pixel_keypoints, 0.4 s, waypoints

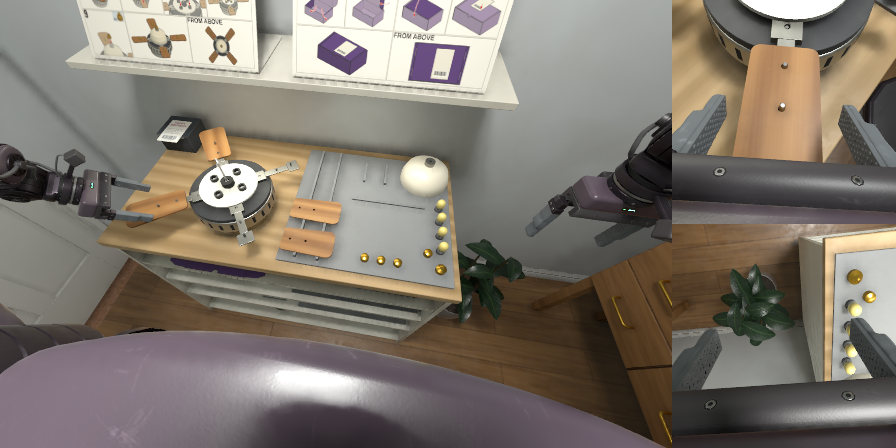R 420 18 469, 0 54 84, -98 -15 10, 110. L -492 -57 669, 64 13 75, 42 76 -49, 96. Base. Head 10 57. Camera 1496, 0 -54 -84

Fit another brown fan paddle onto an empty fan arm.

R792449500768522500691505500 L260426471321478461325427469 B500500500
